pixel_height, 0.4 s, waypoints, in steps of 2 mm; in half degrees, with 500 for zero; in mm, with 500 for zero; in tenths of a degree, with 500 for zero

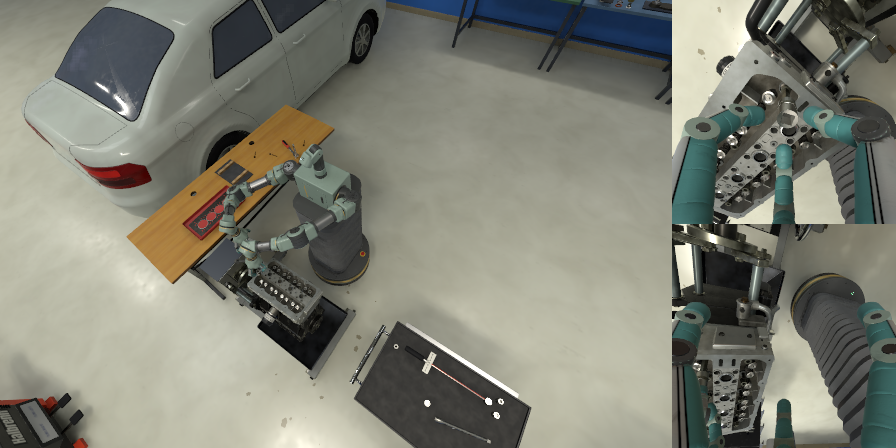R -655 1483 742, 14 99 6, 75 -14 65, 142, tips 0 -82 147, 71 41 147, -71 41 147. L -588 1510 573, -10 99 -14, -59 6 80, 43, tips 0 30 146, 26 -15 146, -26 -15 147. Base. Camera 2515, -7 87 49, 100 9 0

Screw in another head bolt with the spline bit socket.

R248242516i499500500m501500500 L258271489500500500499t500500500i500500500m501501500 B500500500
